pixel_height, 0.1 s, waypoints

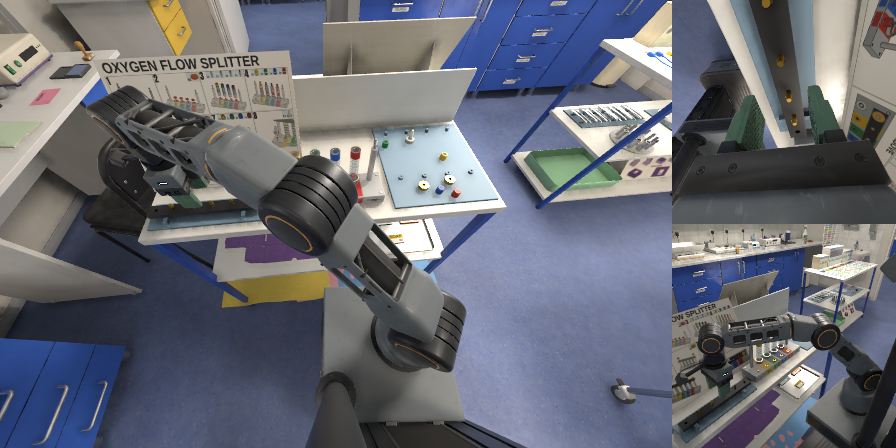R -328 406 330, 0 100 0, -9 0 100, 49. Base. Camera 495, 0 86 52, 100 0 0

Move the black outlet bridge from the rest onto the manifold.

R194195077500502500500 B501500500
